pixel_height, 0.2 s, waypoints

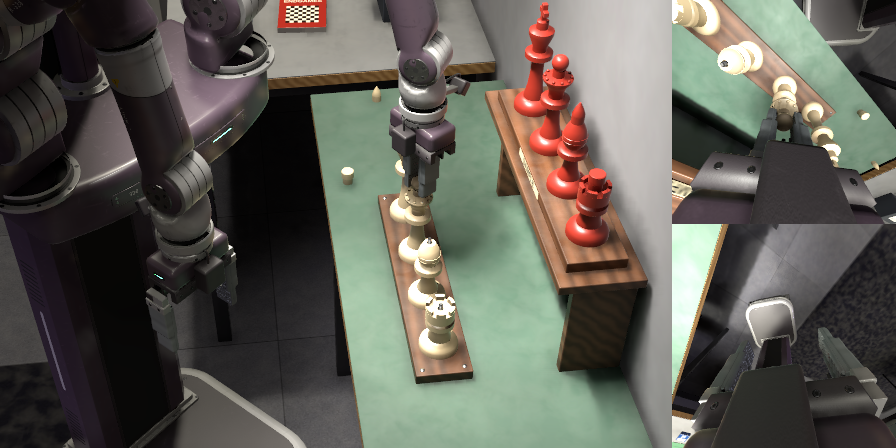R -197 961 911, 0 100 0, -64 0 -77, 94. L 108 997 1218, 1 100 0, -60 0 80, 22. Base. Camera 1163, -1 66 75, 100 2 0

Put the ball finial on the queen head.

R197315202 L419183165500555500490 B500500500
